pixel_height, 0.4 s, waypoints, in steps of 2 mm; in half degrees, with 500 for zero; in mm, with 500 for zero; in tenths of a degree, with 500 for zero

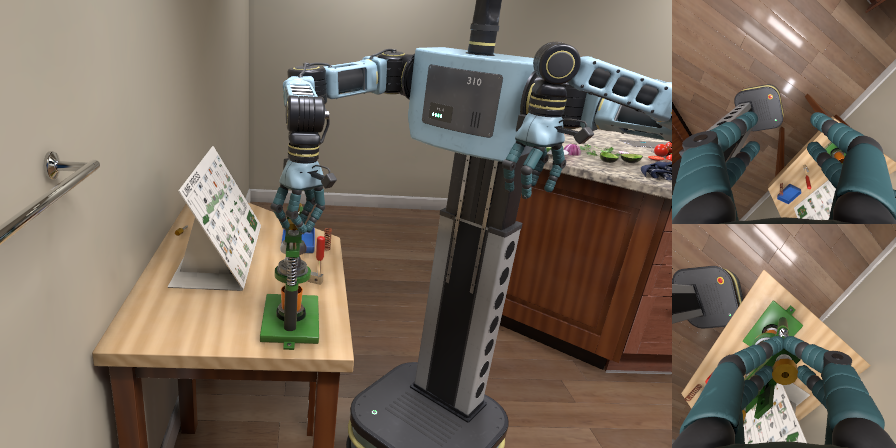R -46 414 977, -1 100 -2, -74 -2 -67, 0, tips 19 -6 131, 19 7 131, -19 21 131, -19 -19 131. L 382 290 932, 1 100 0, -80 1 -60, 54, tips 18 35 131, 19 -35 131, -19 -36 131, -19 35 131. Base. Camera 1455, 2 39 92, 100 -6 0

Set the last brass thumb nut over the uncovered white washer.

R299225517t500501499i500496499m500495499r500505499 L529184583i500500500m500501500r500500500 B500500500
